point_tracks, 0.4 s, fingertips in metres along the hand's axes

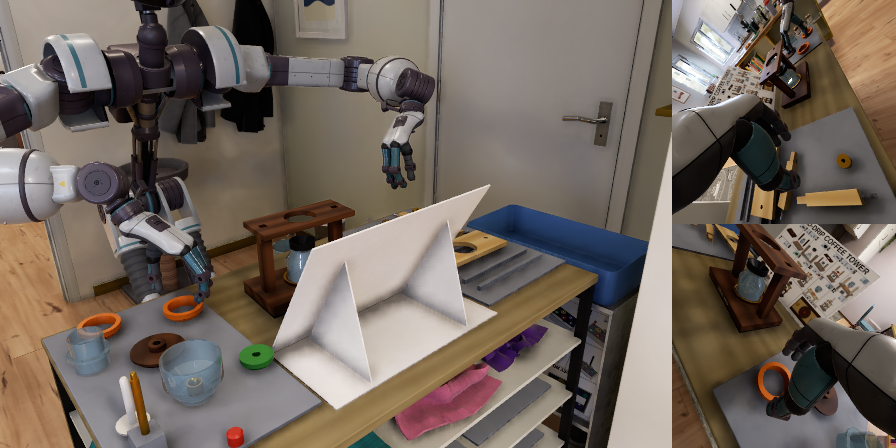R -319 130 1090, 5 93 37, 94 8 -33, 89, tips 21 3 153, 30 112 154, 6 113 154. L 175 -119 1397, 19 95 24, 52 -30 80, 56, tips 21 -9 153, 34 -86 155, 9 -86 155. Base. Camera 588, -3 -93 -38
0: (168.7, 232.5, 1.046)
1: (156.5, 283.6, 1.108)
2: (201.4, 290.0, 1.072)
3 thumb: (0.021, 0.003, 0.153)
4 index: (0.030, 0.112, 0.154)
5 middle: (0.006, 0.113, 0.154)
10: (394.3, 131.9, 1.368)
11: (408.1, 174.1, 1.427)
12: (395.7, 181.0, 1.366)
13 thumb: (0.021, -0.009, 0.153)
14 index: (0.034, -0.086, 0.155)
15 middle: (0.009, -0.086, 0.155)
base: (0.000, 0.000, 0.000)

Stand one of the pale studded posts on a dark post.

0: (168.8, 232.6, 1.046)
1: (156.5, 283.7, 1.108)
2: (201.5, 290.1, 1.072)
4 index: (0.030, 0.113, 0.154)
10: (408.3, 150.9, 1.442)
11: (422.8, 191.4, 1.484)
12: (409.1, 196.8, 1.446)
13 thumb: (0.022, -0.027, 0.153)
